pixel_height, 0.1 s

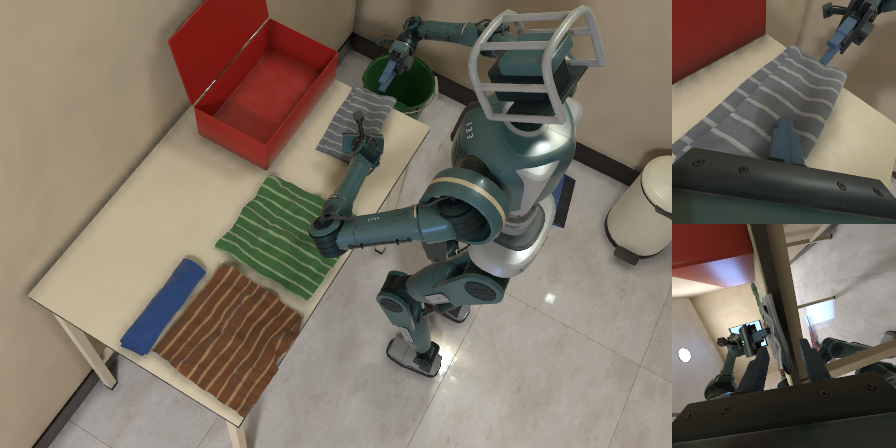R 262 1755 1411, -47 23 -85, 11 97 20, 43. L 189 1740 1213, 0 67 75, 100 0 0, 0. Base. Camera 1758, 6 88 47, 100 -7 0

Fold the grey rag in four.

R382083003500500500500 L359134018 B500500500
